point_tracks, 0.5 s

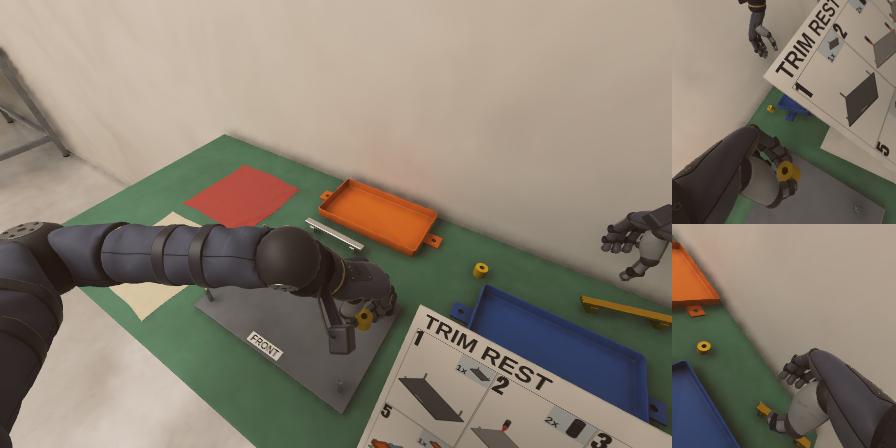R 508 63 554, 0 71 71, 19 -69 70, 48, tips 15 15 125, 21 79 125, 4 78 126, -12 79 122, -28 81 110. L 48 153 509, 1 70 71, -90 31 -30, 19, tips 14 -27 125, 21 -62 126, 4 -61 125, -12 -55 122, -28 -56 109. Base. Head 3 45. Camera 616, 0 -71 -71
0: (669.0, 208.8, 0.469)
1: (626.7, 273.7, 0.530)
2: (609.7, 244.2, 0.578)
3: (0.015, 0.015, 0.125)
4: (0.021, 0.079, 0.125)
5: (0.004, 0.078, 0.126)
6: (-0.012, 0.079, 0.122)
7: (-0.028, 0.081, 0.110)
10: (369.7, 273.1, 0.424)
11: (353.7, 320.5, 0.504)
12: (374.6, 311.1, 0.515)
13: (0.014, -0.027, 0.125)
14: (0.021, -0.062, 0.126)
15: (0.004, -0.061, 0.125)
16: (-0.012, -0.055, 0.122)
17: (-0.028, -0.056, 0.109)
base: (0.000, 0.000, 0.000)
head: (0.053, 0.784)

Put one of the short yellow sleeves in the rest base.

0: (669.2, 208.9, 0.469)
1: (626.9, 273.8, 0.530)
2: (609.9, 244.3, 0.577)
4: (0.021, 0.079, 0.126)
6: (-0.012, 0.078, 0.122)
7: (-0.027, 0.081, 0.110)
10: (341.2, 336.6, 0.414)
11: (333.6, 373.1, 0.495)
12: (346.9, 366.0, 0.503)
13: (0.017, -0.048, 0.119)
14: (0.021, -0.049, 0.121)
15: (0.005, -0.054, 0.122)
16: (-0.012, -0.054, 0.122)
17: (-0.028, -0.057, 0.109)
